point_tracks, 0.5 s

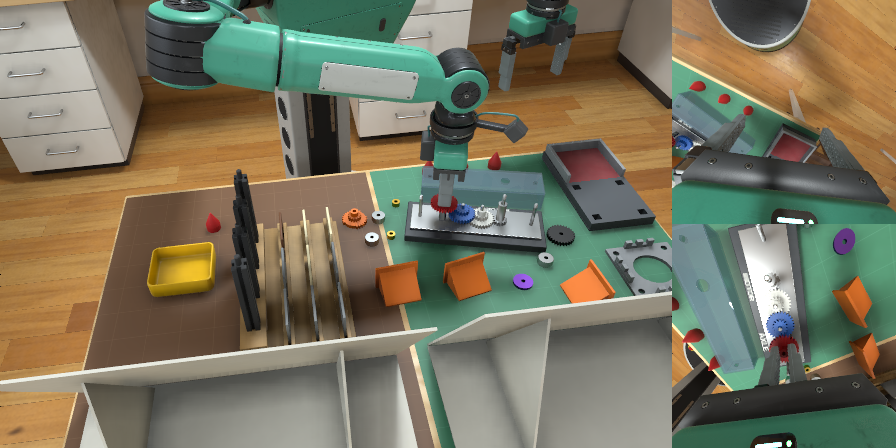R 180 -48 918, 4 73 68, -17 68 -71, 13. L 363 -277 1034, 4 73 68, 90 -32 29, 110. Camera 673, -5 -73 -68
0: (451.2, 132.8, 0.837)
1: (444.3, 187.6, 0.930)
2: (443.7, 200.3, 0.907)
10: (544.0, 9.9, 0.952)
11: (557.8, 65.4, 1.053)
12: (501.7, 82.7, 1.015)

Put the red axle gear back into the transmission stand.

0: (450.4, 139.9, 0.845)
1: (443.6, 196.0, 0.934)
2: (443.2, 203.8, 0.920)
10: (543.9, 9.9, 0.952)
11: (557.8, 65.4, 1.053)
12: (501.7, 82.7, 1.015)
